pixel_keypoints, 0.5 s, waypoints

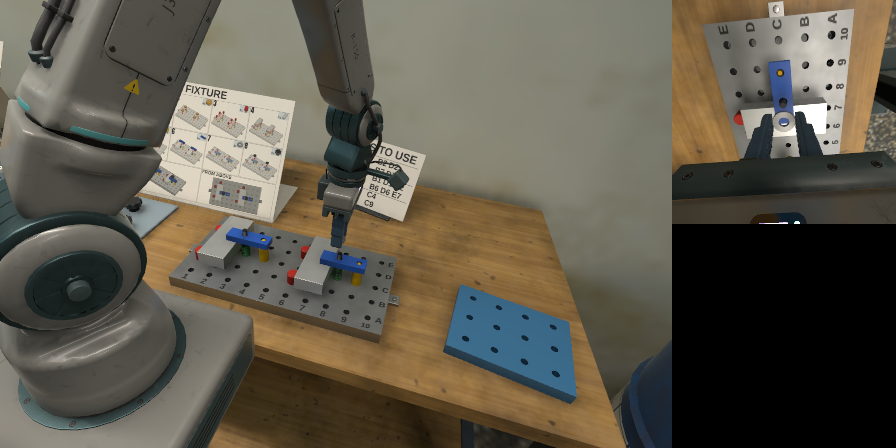R 6 21 691, -10 81 58, -26 55 -80, 25. Base. Camera 552, 9 -81 -58

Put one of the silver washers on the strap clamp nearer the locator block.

R512450517507523509503539522 B500500500
